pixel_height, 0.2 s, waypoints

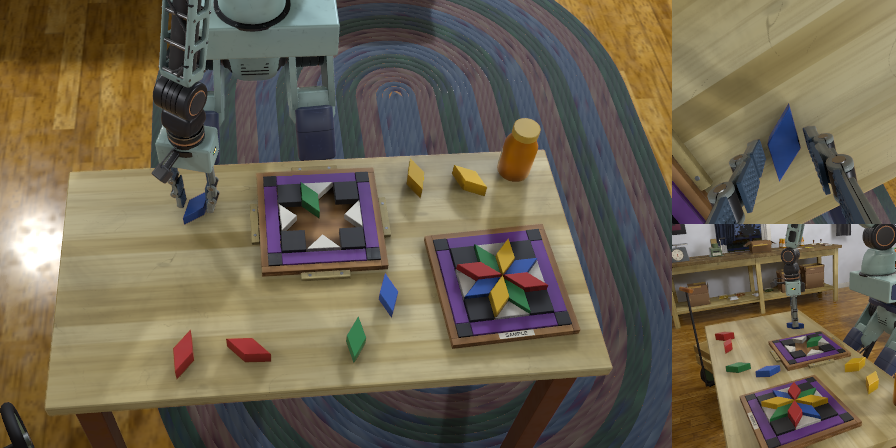R -207 1296 974, 0 100 0, -98 0 18, 45. Base. Camera 1334, 4 81 58, 100 -4 0

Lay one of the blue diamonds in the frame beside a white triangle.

R194198038500499500482 B501500500
